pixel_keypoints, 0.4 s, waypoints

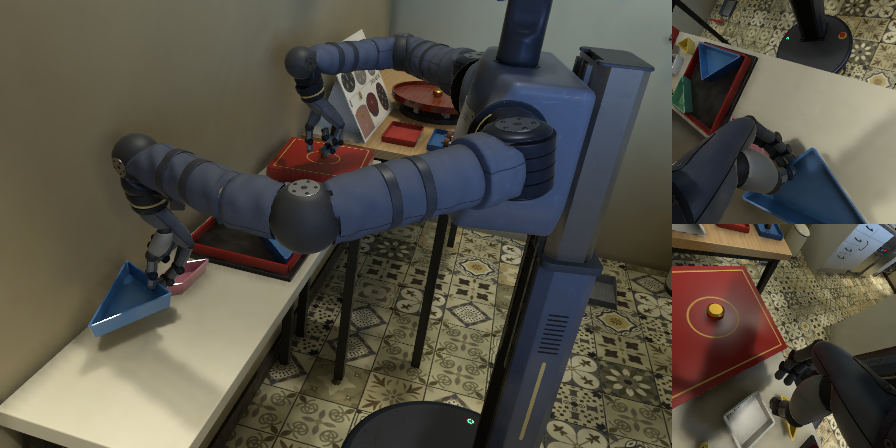R -44 -184 1550, -28 88 38, 91 11 41, 23, tips 15 28 124, 24 65 125, 6 66 125, -10 40 66, -22 39 60. L -298 97 1057, -38 91 15, -61 -13 -78, 0, tips 15 -39 124, 24 -54 125, 6 -54 125, -10 -40 60, -21 -39 54. Base. Camera 679, 9 -88 -46

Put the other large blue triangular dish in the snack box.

R495316500472384499491388501t500500500i500500500r500500500l500500500 L366447590350543582354542580t502483493i498507497m499508496r500499497l500499498
